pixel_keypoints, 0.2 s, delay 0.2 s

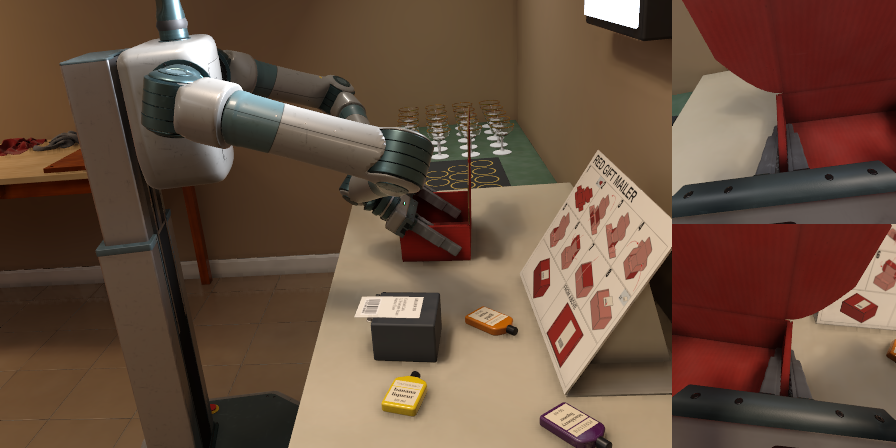R 269 53 1462, 85 53 4, -19 37 -91, 9. L 310 -33 1677, 85 53 4, -19 36 -91, 10. Base. Camera 632, -11 -93 -36

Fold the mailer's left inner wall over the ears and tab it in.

R574493500617532498617537502 L579443500617481502617478498 B500500500
